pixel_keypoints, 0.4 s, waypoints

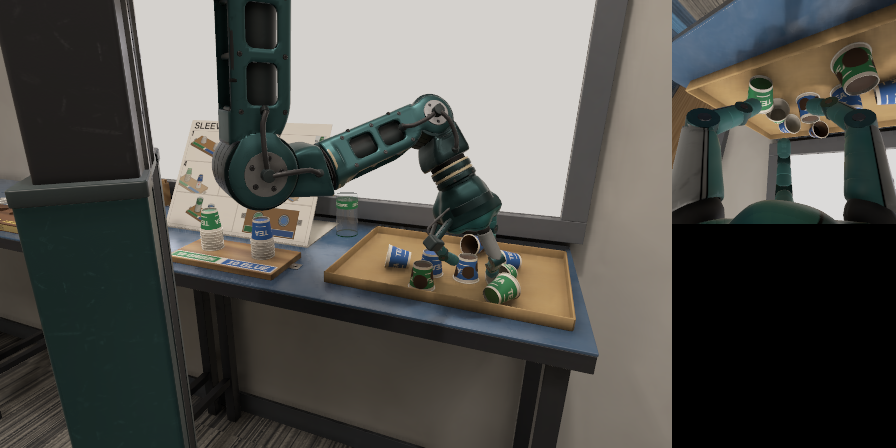R 235 52 711, 36 71 61, -30 -52 80, 61, tips 0 -39 152, 33 19 152, -34 19 152. Base. Camera 356, -1 -95 -31

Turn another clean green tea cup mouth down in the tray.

R640478487672584472649534484t500500500i500500500m500500500 B500500500
